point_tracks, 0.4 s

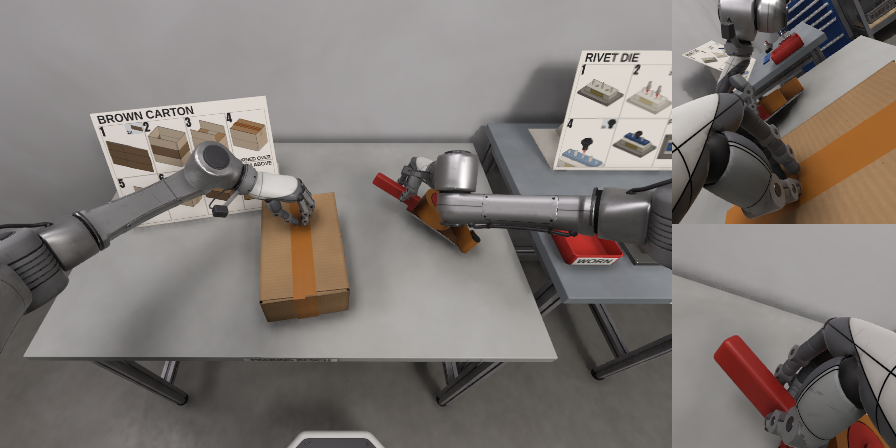R 177 -85 869, -29 52 80, 15 -80 58, 17, tips 15 32 134, 26 67 137, 6 63 135, -11 58 128. L -87 -10 778, 25 58 78, -96 25 13, 4, tips 17 -41 134, 25 -60 136, 6 -61 135, -11 -61 131. Base. Head 0 52. Camera 1508, 0 -62 -79
0: (425.7, 159.5, 0.773)
1: (402.2, 195.8, 0.859)
2: (402.7, 185.2, 0.880)
3: (0.015, 0.032, 0.134)
4: (0.026, 0.067, 0.137)
5: (0.006, 0.063, 0.135)
6: (-0.011, 0.058, 0.128)
10: (278.1, 184.6, 0.685)
11: (293.1, 219.8, 0.780)
12: (302.6, 217.3, 0.777)
13: (0.017, -0.041, 0.134)
14: (0.025, -0.060, 0.136)
15: (0.006, -0.061, 0.135)
16: (-0.011, -0.061, 0.131)
base: (0.000, 0.000, 0.000)
head: (-0.001, 0.902)

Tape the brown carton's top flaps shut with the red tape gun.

0: (401.4, 170.1, 0.819)
1: (392.2, 204.8, 0.908)
2: (392.5, 198.7, 0.921)
3: (0.014, 0.074, 0.115)
4: (0.020, 0.034, 0.120)
5: (0.006, 0.057, 0.132)
6: (-0.011, 0.055, 0.126)
10: (278.4, 187.5, 0.690)
11: (291.2, 222.8, 0.786)
12: (305.0, 219.1, 0.781)
13: (0.015, -0.030, 0.136)
14: (0.025, -0.060, 0.135)
